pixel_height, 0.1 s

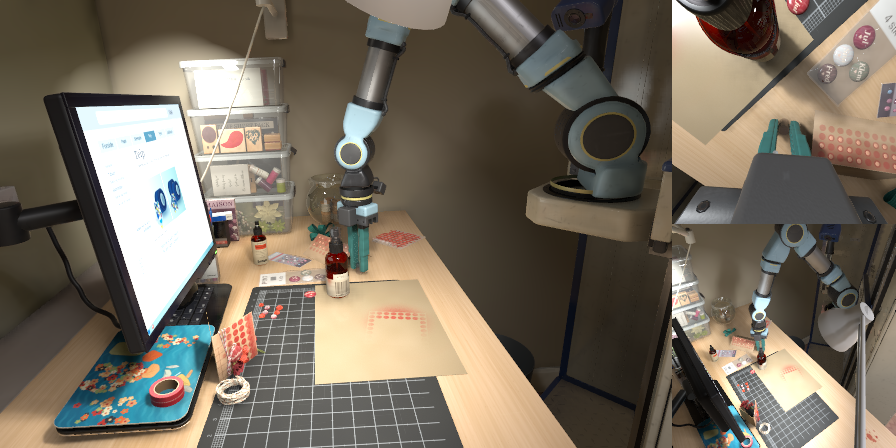R 33 368 828, 1 100 0, -71 1 71, 15. Camera 387, -1 31 95, 100 5 0

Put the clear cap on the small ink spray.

R358262022500500500485
